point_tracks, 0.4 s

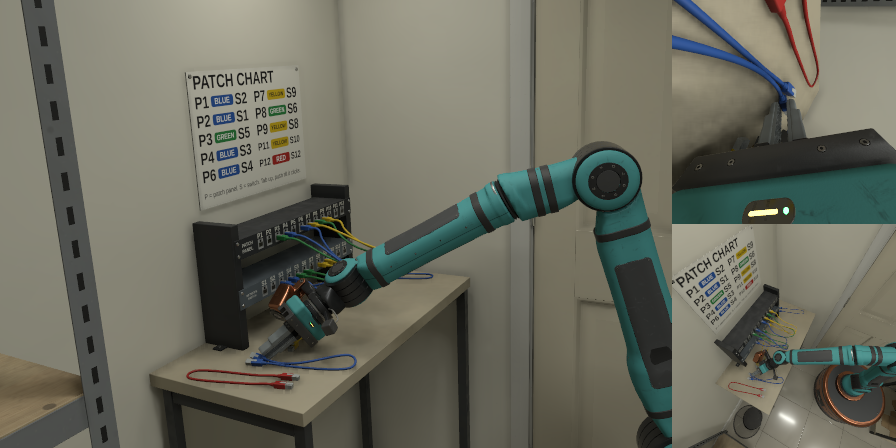R -144 267 1428, -77 63 -9, -44 -63 -65, 10. Camera 599, -6 -97 -23
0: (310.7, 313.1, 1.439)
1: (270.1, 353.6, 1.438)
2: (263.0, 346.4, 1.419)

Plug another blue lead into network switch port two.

0: (310.9, 315.9, 1.442)
1: (269.9, 355.7, 1.438)
2: (264.9, 350.9, 1.425)
